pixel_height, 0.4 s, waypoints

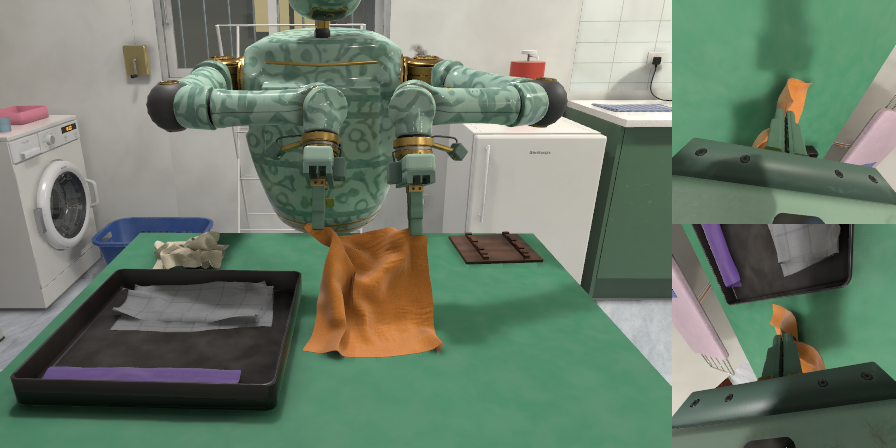R -32 312 824, -3 87 -50, 3 50 87, 2. L 133 322 822, 2 94 -35, 5 -35 -93, 2. Base. Camera 479, 0 36 93, 100 1 0

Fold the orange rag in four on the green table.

R317193217497498496498 L421198208492507500498 B500500500
